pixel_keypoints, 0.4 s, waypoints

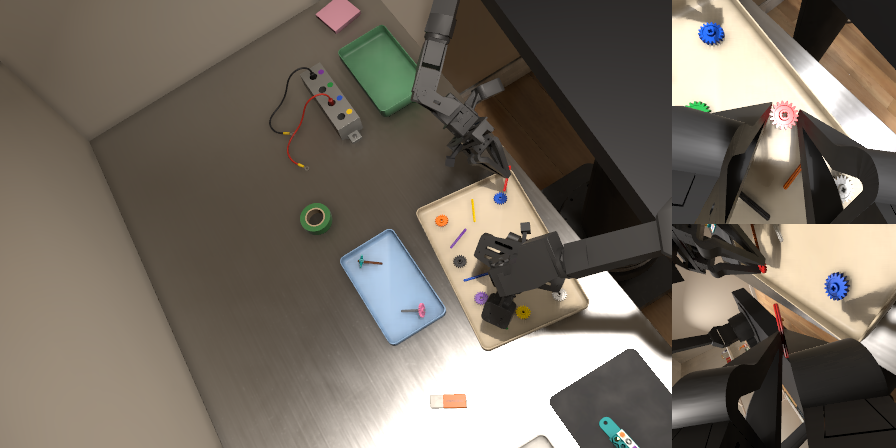R 306 -96 1208, 75 66 8, -12 2 99, 3. L 348 43 1188, 44 -19 88, 85 39 -35, 25. Camera 1188, -23 -40 -89

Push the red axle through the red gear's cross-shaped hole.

R620350503670415507666418502 L671538497691519501679496490
